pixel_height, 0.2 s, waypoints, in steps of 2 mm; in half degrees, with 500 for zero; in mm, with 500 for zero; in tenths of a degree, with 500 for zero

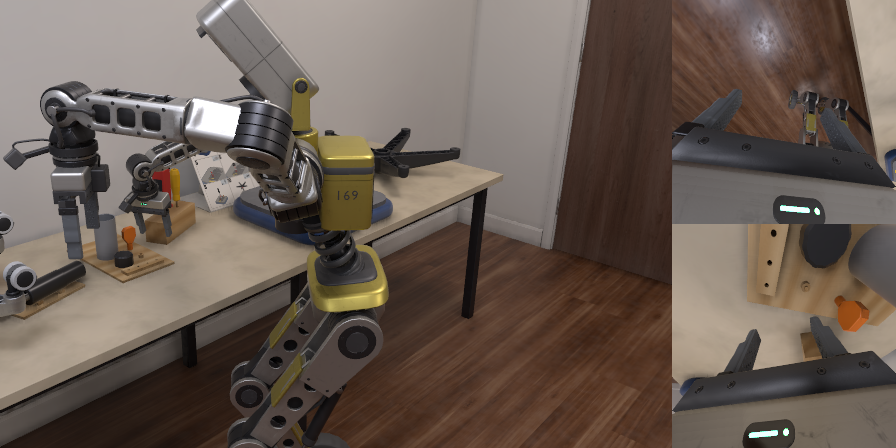R -494 777 1825, 7 97 24, -97 1 25, 70. L -387 442 1011, 0 100 0, -10 0 99, 110. Base. Camera 1528, 1 38 93, 100 -2 0

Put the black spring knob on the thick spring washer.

R147232374499482501500 B500500500
